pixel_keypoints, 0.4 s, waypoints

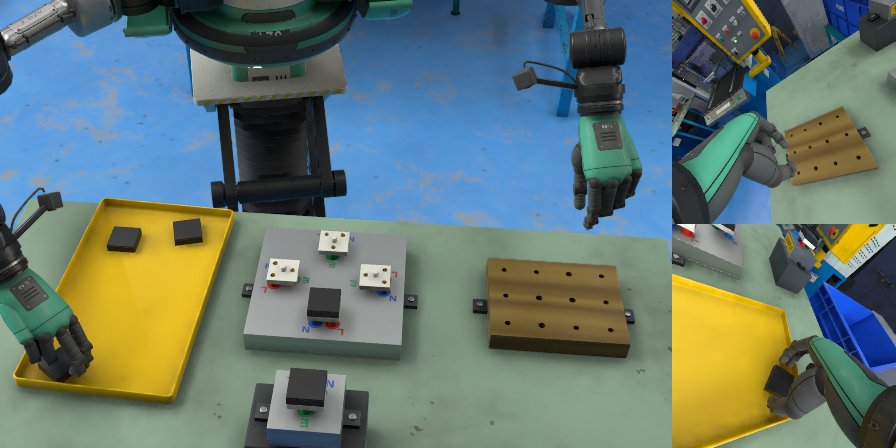R -375 175 1236, 0 73 68, 76 45 -47, 55, tips 15 11 124, 23 82 125, 6 82 125, -10 40 66, -21 39 59. L 345 -18 1248, 0 73 69, -13 -68 72, 13, tips 15 -27 124, 15 -67 126, 7 -44 74, -10 -40 66, -21 -39 60. Base. Camera 997, 0 -74 -68

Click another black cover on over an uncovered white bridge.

R211607507215676505246715507t499499500i500500500m500500500r500500500l501500500 L763377501741466502750493499t500500500i500500500m500500499r500500500l499500500 B500500500
